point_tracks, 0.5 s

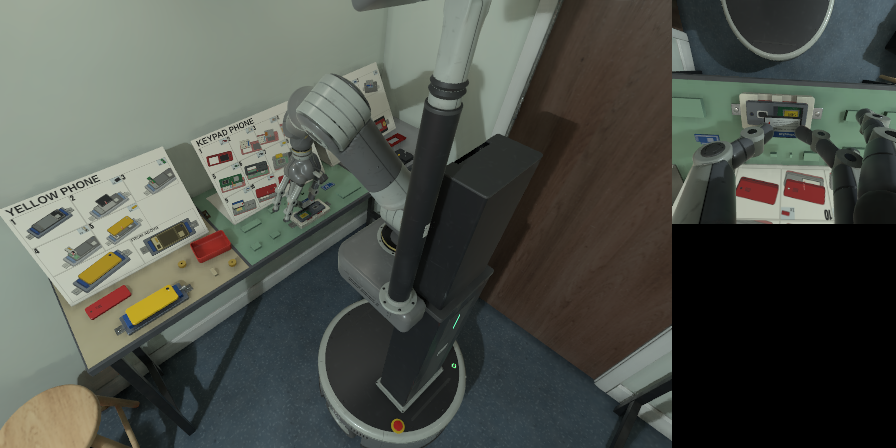R -102 -86 1165, -1 69 73, -74 49 -47, 28, tips 0 -26 176, 30 101 173, 0 25 178, -30 100 173. Base. Camera 859, 0 -70 -72
0: (302.4, 168.5, 1.078)
1: (310.0, 194.0, 1.176)
2: (298.7, 200.6, 1.154)
3: (0.000, -0.026, 0.176)
4: (0.030, 0.101, 0.173)
5: (0.000, 0.025, 0.178)
6: (-0.030, 0.100, 0.173)
base: (0.000, 0.000, 0.000)

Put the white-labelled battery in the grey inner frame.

0: (300.7, 177.0, 1.095)
1: (306.9, 202.8, 1.189)
2: (299.2, 207.3, 1.173)
3: (0.000, -0.022, 0.175)
5: (0.000, 0.018, 0.176)
